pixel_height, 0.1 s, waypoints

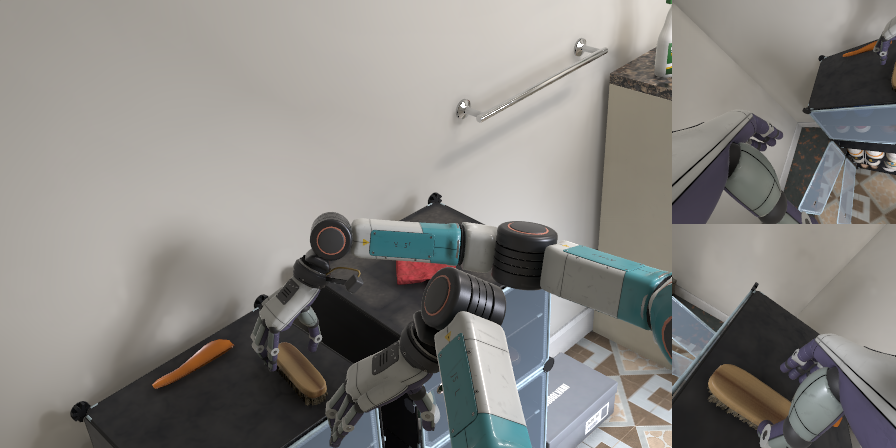R -180 992 1156, -2 100 -2, -87 -3 -49, 64, tips 15 8 122, 21 88 123, 4 87 123, -13 88 119, -27 86 105. L -26 808 797, 0 100 0, 100 0 -6, 93, tips 15 10 122, 21 -103 119, 4 -105 123, -13 -106 119, -28 -102 98. Camera 1057, -6 54 84, 99 10 0

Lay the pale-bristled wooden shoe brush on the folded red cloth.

R291355066501501500508t500496500i500503500m500504500r500504500l499506499 L381422249
